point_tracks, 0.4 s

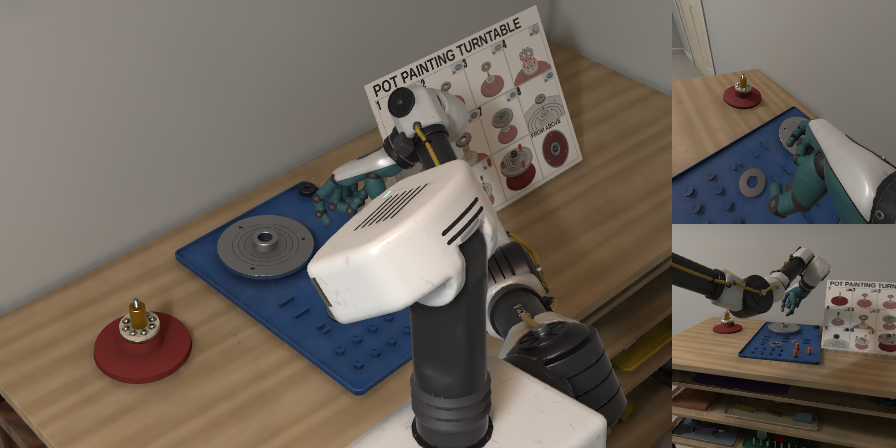R 20 8 1697, -13 94 31, -94 -22 28, 38, tips 15 11 114, 15 83 115, 6 44 75, -10 41 66, -22 39 59. Base. Camera 1930, 0 -79 -62
0: (359.1, 152.4, 1.660)
1: (366.1, 232.3, 1.689)
2: (330.5, 223.8, 1.705)
3: (0.015, 0.011, 0.114)
4: (0.015, 0.083, 0.115)
5: (0.006, 0.044, 0.075)
6: (-0.010, 0.041, 0.066)
7: (-0.022, 0.039, 0.059)
base: (0.000, 0.000, 0.000)

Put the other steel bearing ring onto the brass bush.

0: (368.8, 150.1, 1.666)
1: (375.3, 230.1, 1.693)
2: (339.8, 221.8, 1.709)
3: (0.015, 0.010, 0.114)
5: (0.006, 0.044, 0.074)
7: (-0.021, 0.039, 0.060)
